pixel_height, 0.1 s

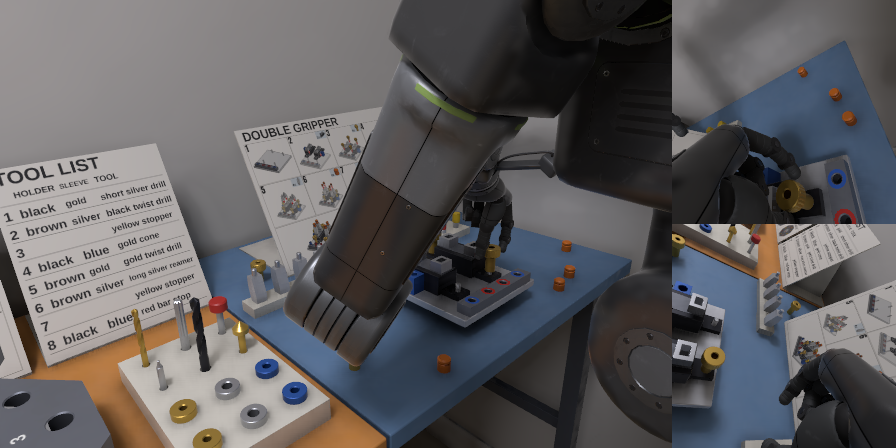R 190 274 916, 0 100 0, -97 0 -23, 21, tips 15 22 124, 15 73 125, 6 44 74, -10 40 66, -22 39 60. L 236 327 723, -1 100 1, -51 1 -86, 11, tips 3 -29 125, 29 -67 126, 7 -44 70, -10 -42 62, -22 -41 56. Base. Camera 425, -2 36 93, 100 4 0

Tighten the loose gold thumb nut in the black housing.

R439183152500500500499t500500500i500500500m500500500r500500500l500500500 L490247098500500500507t515504499i486497500m500500500r500500500l500500500
